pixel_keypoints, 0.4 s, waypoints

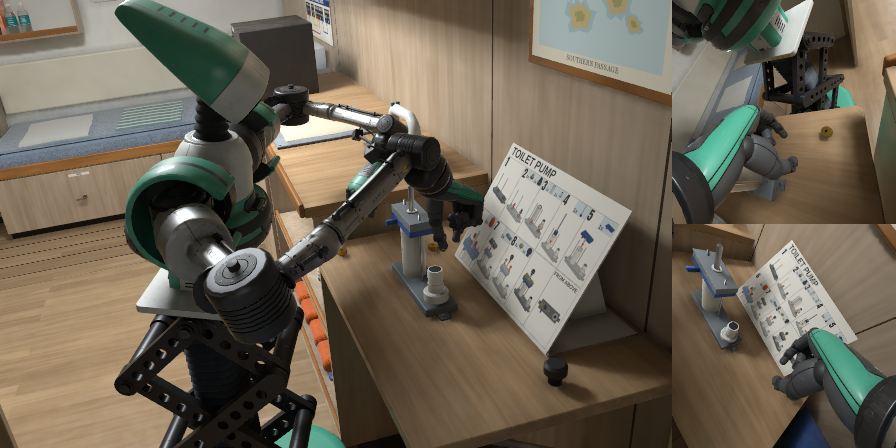R 198 27 1096, 10 90 42, 71 -36 60, 10, tips 15 29 124, 15 65 125, 7 43 74, -10 40 66, -22 39 59. L 66 -17 1528, 9 90 43, 71 -36 60, 21, tips 15 -21 124, 16 -70 125, 6 -43 73, -9 -40 65, -21 -39 59. Base. Camera 1550, -10 -90 -42

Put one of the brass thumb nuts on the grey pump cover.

R610425500608525501616517498t500500500i499500500m500500500r500500500l500500500 L500461538510521539498532533t500503500i500494500m500499501r499500501l501500501 B500500500
